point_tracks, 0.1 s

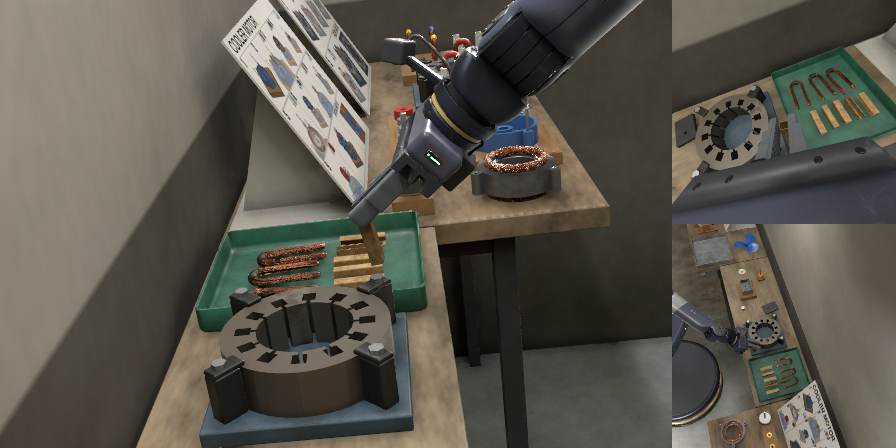R 29 -15 877, -63 64 44, 16 -45 88, 14. Camera 446, -14 -92 -37
0: (446.4, 125.8, 0.824)
1: (361.7, 215.2, 0.862)
2: (366.2, 200.6, 0.892)

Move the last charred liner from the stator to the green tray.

0: (453.3, 141.0, 0.871)
1: (375.7, 230.6, 0.900)
2: (376.3, 218.2, 0.929)
